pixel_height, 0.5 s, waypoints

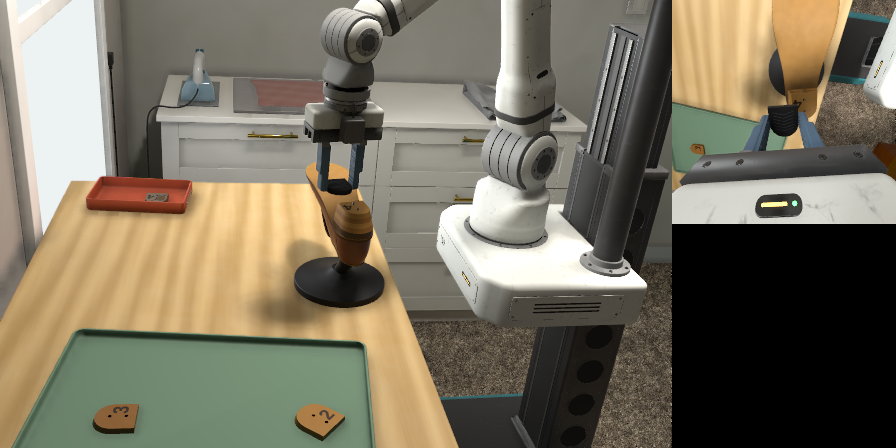R 33 437 1071, -2 100 0, 93 2 36, 40. Base. Camera 653, 3 43 90, 100 -7 0

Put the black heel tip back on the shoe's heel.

R356192190501500499494 B500500500
